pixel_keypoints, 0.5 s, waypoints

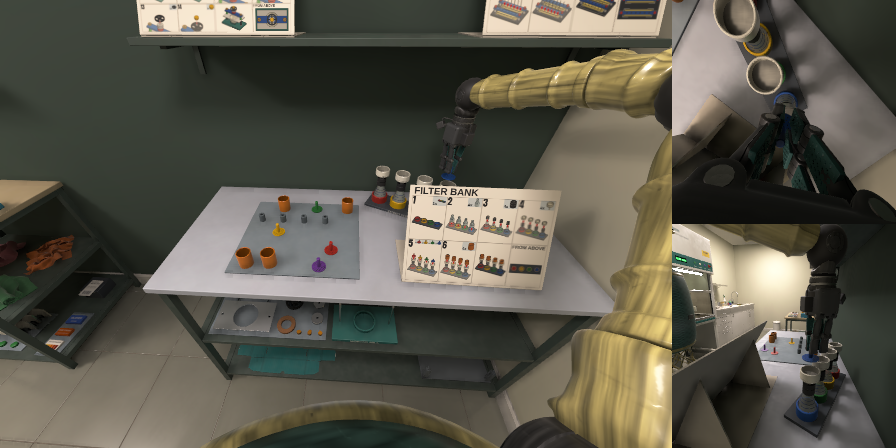R 401 -208 882, -1 77 64, 93 -23 28, 10. Base. Head -13 40. Camera 644, 0 -76 -64

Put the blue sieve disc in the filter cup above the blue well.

R622369513609418514614417510 B500500500
